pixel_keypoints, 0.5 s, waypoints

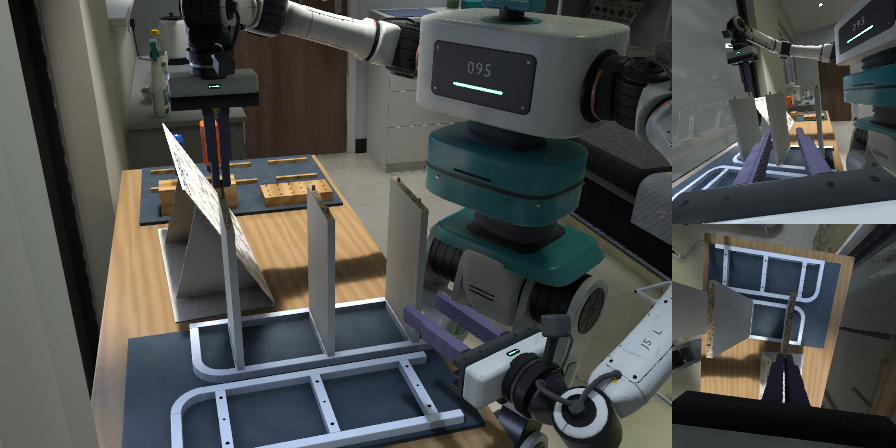R -183 -73 1000, 0 90 43, -97 11 -23, 4. L 126 118 864, -54 -36 76, 84 -24 48, 45. Base. Camera 675, 0 -90 -43

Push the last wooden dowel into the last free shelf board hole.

R380328504392437503379439504 L653694500 B500500500
